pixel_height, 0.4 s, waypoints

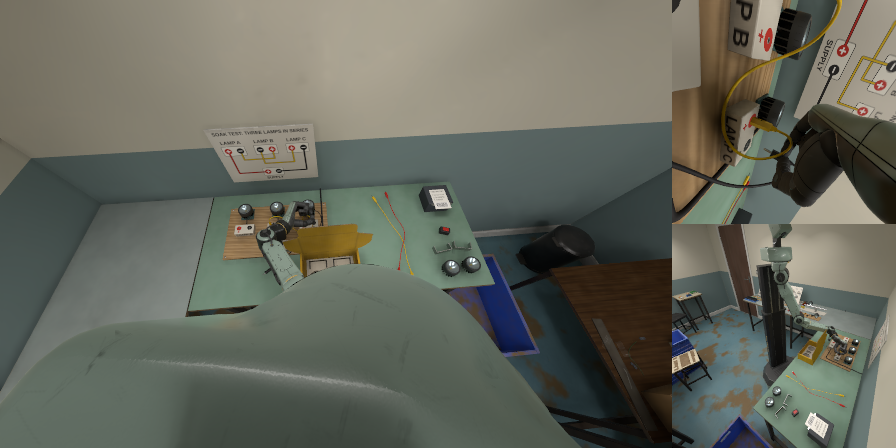R -98 851 549, 89 36 29, -32 0 95, 0, tips 23 42 129, 25 65 132, 8 54 75, -14 52 67. Base. Camera 950, 0 86 50, 100 0 0

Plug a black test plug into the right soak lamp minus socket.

R313215090500500500500t500508496i502491495m500500500r500500499 B500500500
